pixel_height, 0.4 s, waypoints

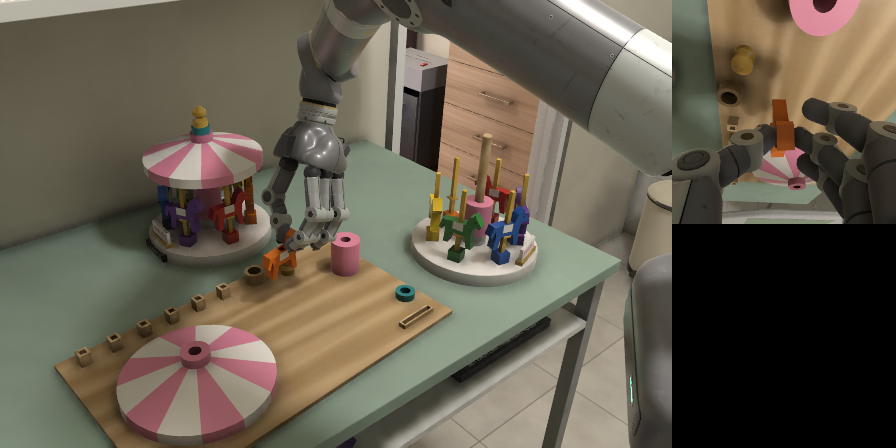R -64 517 868, -20 92 -34, 78 -6 -62, 11, tips 0 -19 176, 30 25 178, 0 16 179, -30 25 178. Base. Camera 635, 0 50 87, 100 -1 0

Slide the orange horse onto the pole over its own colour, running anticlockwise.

R334189191521445505489t500506498i500501500m500492497r500500500 B500500500
